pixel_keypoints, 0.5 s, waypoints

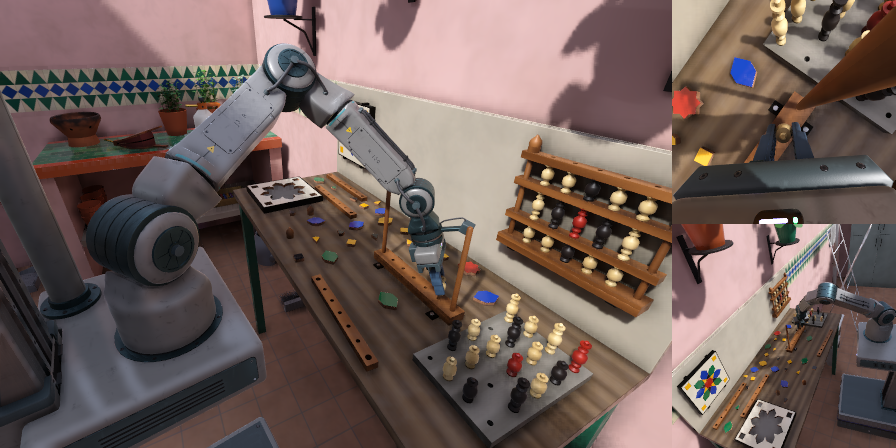R 242 143 791, 32 89 34, -38 44 -81, 21. Base. Camera 564, 1 -88 -48

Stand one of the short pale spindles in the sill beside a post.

R590530510602593498601600520
